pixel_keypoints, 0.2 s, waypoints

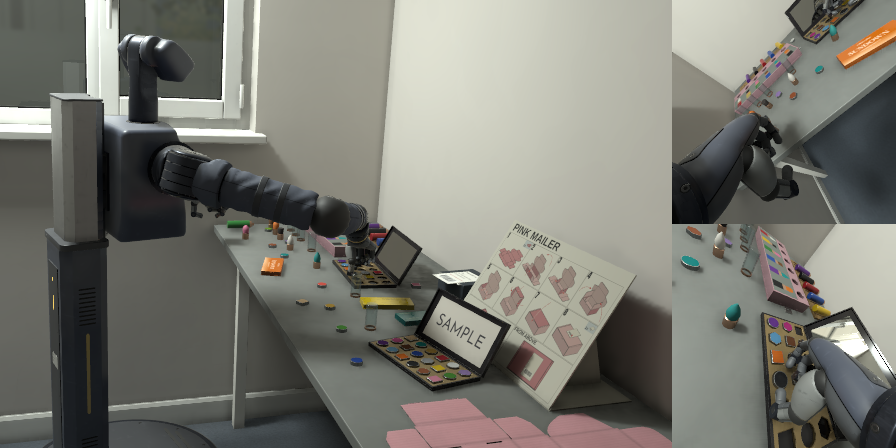R 51 141 2111, -6 96 28, 26 -25 93, 20, tips 17 22 106, 17 71 107, 6 43 73, -10 41 65, -21 39 58. L -399 -16 2337, -4 96 29, -97 3 -25, 22, tips 16 -21 106, 17 -72 108, 6 -43 74, -9 -40 66, -21 -39 59. Base. Camera 659, 6 -97 -24

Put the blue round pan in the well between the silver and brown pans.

R519504496515569494518560498t500500500i500500500m500500501r500500501l500500501 L373436500t500500500i500500500m500500500r500500500l499500499 B500500500
